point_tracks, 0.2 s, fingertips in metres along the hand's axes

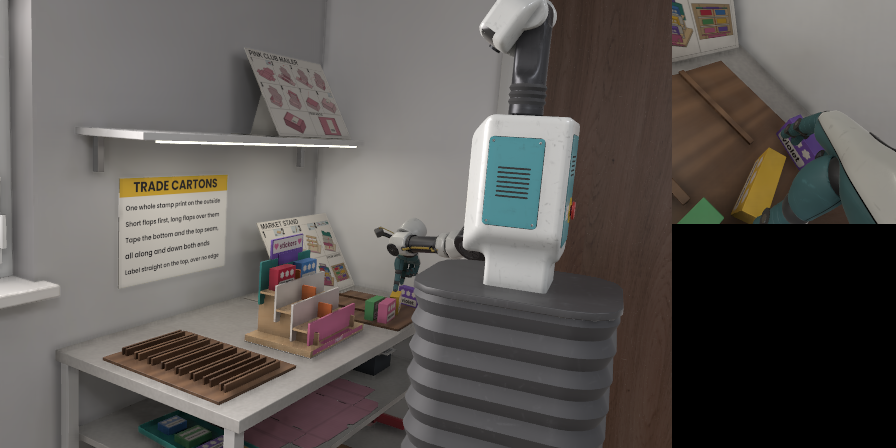R 201 195 2004, -19 96 18, 21 -14 97, 92, tips 15 -7 125, 24 101 126, 7 100 125, -10 41 66, -21 39 60. Base. Camera 575, 6 -99 -15
0: (404.5, 247.5, 1.982)
1: (394.6, 286.9, 1.949)
2: (398.6, 278.9, 2.058)
3 thumb: (0.015, -0.007, 0.125)
4 index: (0.024, 0.101, 0.126)
5 middle: (0.007, 0.100, 0.125)
6 ring: (-0.010, 0.041, 0.066)
7 little: (-0.021, 0.039, 0.060)
base: (0.000, 0.000, 0.000)

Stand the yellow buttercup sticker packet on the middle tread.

0: (404.3, 251.0, 1.983)
1: (394.4, 290.4, 1.951)
2: (398.4, 282.2, 2.059)
3 thumb: (0.015, -0.006, 0.125)
5 middle: (0.006, 0.101, 0.125)
6 ring: (-0.010, 0.041, 0.065)
7 little: (-0.021, 0.039, 0.059)
